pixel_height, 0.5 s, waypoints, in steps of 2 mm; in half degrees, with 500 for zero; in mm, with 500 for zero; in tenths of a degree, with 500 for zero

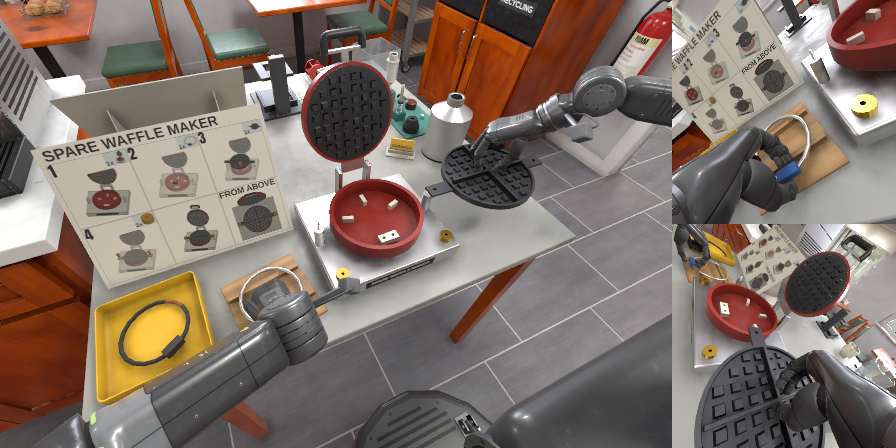R 345 457 547, -3 100 1, -93 -3 38, 15, tips 15 33 124, 23 64 125, 6 62 125, -10 43 56, -22 42 51. L -98 578 248, 0 100 0, 55 1 -83, 27, tips 15 -26 125, 24 -67 126, 6 -68 126, -10 -40 66, -22 -39 59. Base. Camera 1394, 0 77 64, 100 0 0

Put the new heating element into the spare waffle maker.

R488166469500500500485t503528488i499488497m499484491r500500500l501499501 L283315408499500499473t500493500i500511500m500511500r500500501l500500500 B500500500
